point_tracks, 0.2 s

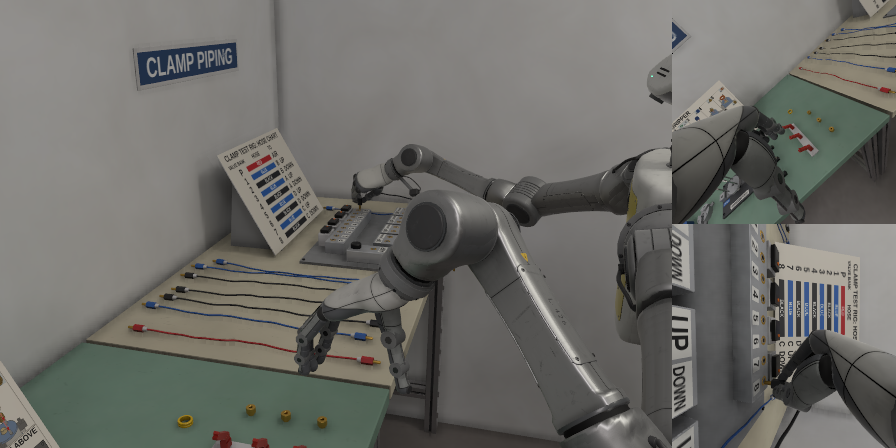R 74 -74 1897, -23 43 87, -96 5 -28, 0, tips 17 40 134, 17 62 135, 7 48 68, -11 46 60. L 29 179 776, 1 95 32, 89 13 -43, 104, tips 9 10 133, 25 -112 135, 7 -113 135, -11 -113 131. Base. Camera 1469, -1 -95 -32
0: (370.4, 178.8, 1.792)
1: (362.7, 198.3, 1.899)
2: (356.4, 198.6, 1.894)
3: (0.017, 0.040, 0.134)
4: (0.017, 0.062, 0.135)
5: (0.007, 0.048, 0.068)
6: (-0.011, 0.046, 0.060)
10: (358.2, 278.4, 0.738)
11: (405.4, 379.3, 0.750)
12: (314.5, 356.4, 0.803)
13: (0.009, 0.010, 0.133)
14: (0.025, -0.112, 0.135)
15: (0.007, -0.113, 0.135)
16: (-0.011, -0.113, 0.131)
base: (0.000, 0.000, 0.000)

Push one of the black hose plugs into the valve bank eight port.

0: (368.9, 178.8, 1.793)
1: (361.2, 198.2, 1.900)
2: (355.0, 198.5, 1.895)
3: (0.020, 0.074, 0.117)
4: (0.024, 0.027, 0.116)
6: (-0.011, 0.045, 0.061)
10: (358.1, 278.5, 0.738)
11: (405.3, 379.4, 0.750)
12: (314.4, 356.4, 0.803)
